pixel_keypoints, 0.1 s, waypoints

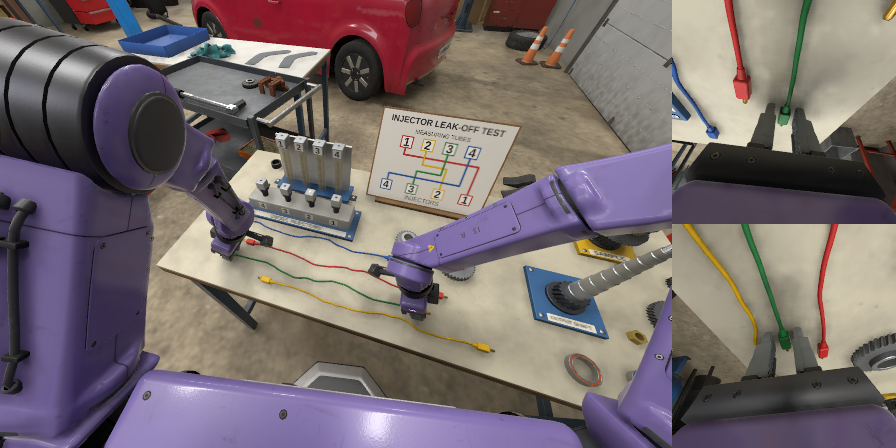R 199 206 556, 30 66 69, 31 -75 58, 27. L -301 79 654, -37 47 80, -29 76 -58, 26. Base. Camera 584, 0 -61 -79

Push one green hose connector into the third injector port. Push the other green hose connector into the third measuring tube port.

R577590501580629516580618488 L395512499393544512397535489 B500500500
